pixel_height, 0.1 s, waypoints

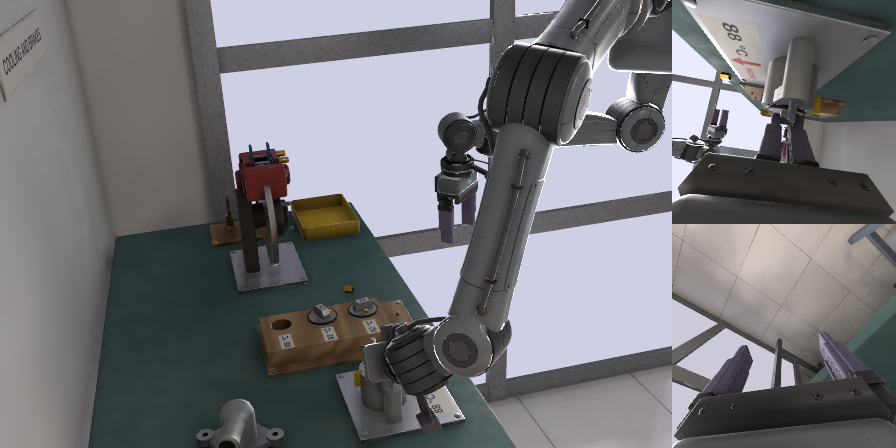R 213 644 1436, 0 100 0, -55 0 -83, 94. L 29 623 939, -18 51 84, -98 0 -21, 13. Base. Camera 715, -3 40 92, 100 7 0

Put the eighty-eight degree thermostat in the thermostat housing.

R457227070 L384358086500500500495 B500500500
